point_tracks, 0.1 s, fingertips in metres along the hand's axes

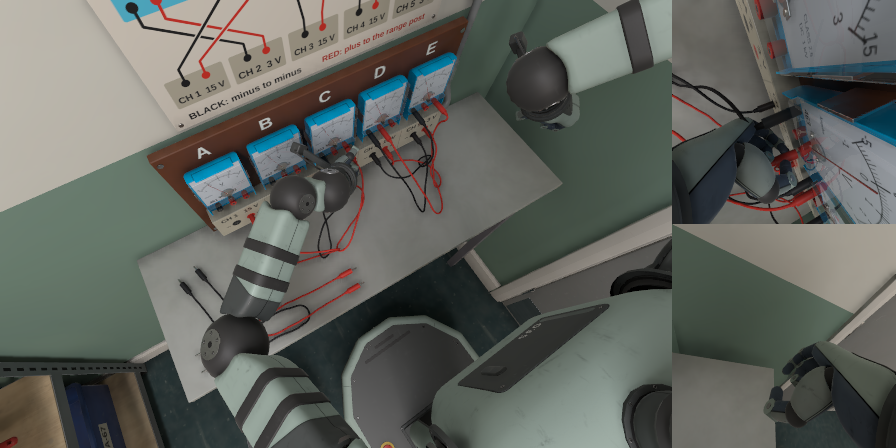R 364 -194 635, 0 4 100, 100 1 0, 11, tips 14 23 90, 14 57 91, 5 36 62, -8 34 55. L 35 -150 733, 41 -78 48, 15 -46 -87, 1, tips 9 -30 89, 15 -48 92, 5 -38 53, -9 -36 47. Base. Camera 762, -1 -38 -93
0: (580.5, 89.2, 0.515)
1: (525.7, 116.8, 0.635)
2: (543.0, 116.9, 0.635)
3 thumb: (0.014, 0.023, 0.090)
4 index: (0.014, 0.057, 0.091)
5 middle: (0.005, 0.036, 0.062)
6 ring: (-0.008, 0.034, 0.055)
10: (327.5, 193.4, 0.675)
11: (352.4, 148.5, 0.724)
12: (350.5, 154.7, 0.742)
13 thumb: (0.009, -0.030, 0.089)
14 index: (0.015, -0.048, 0.092)
15 middle: (0.005, -0.038, 0.053)
16 ring: (-0.009, -0.036, 0.047)
base: (0.000, 0.000, 0.000)

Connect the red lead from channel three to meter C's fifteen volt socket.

0: (578.1, 88.2, 0.518)
1: (524.1, 116.0, 0.638)
2: (541.2, 116.1, 0.638)
3 thumb: (0.013, 0.022, 0.090)
4 index: (0.014, 0.056, 0.091)
5 middle: (0.005, 0.037, 0.062)
10: (327.8, 193.5, 0.675)
11: (352.4, 148.2, 0.723)
12: (350.5, 154.2, 0.741)
13 thumb: (0.015, -0.038, 0.086)
14 index: (0.017, -0.039, 0.086)
15 middle: (0.005, -0.037, 0.057)
16 ring: (-0.009, -0.035, 0.050)
